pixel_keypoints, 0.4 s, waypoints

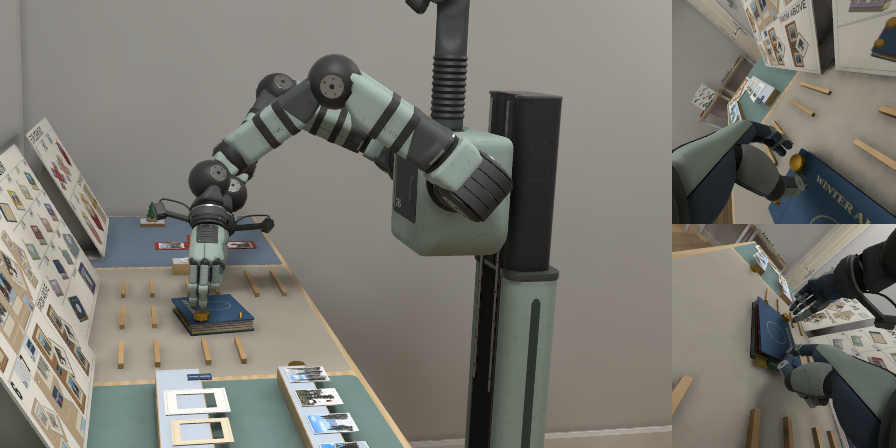R -229 118 1667, -8 100 1, -22 -1 -98, 0, tips 28 66 79, 24 92 102, 5 34 54, -8 31 49. L -221 119 1484, -4 98 20, -12 -20 97, 37, tips 12 -15 104, 20 -64 105, 6 -64 105, -9 -34 55. Base. Camera 469, 3 -98 -19

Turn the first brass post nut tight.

R372505484370605485366606485t499501500i500501499m500500500r500500500 L366505496366605496365620495t500500499i500501500m500500500r500500500 B500500500
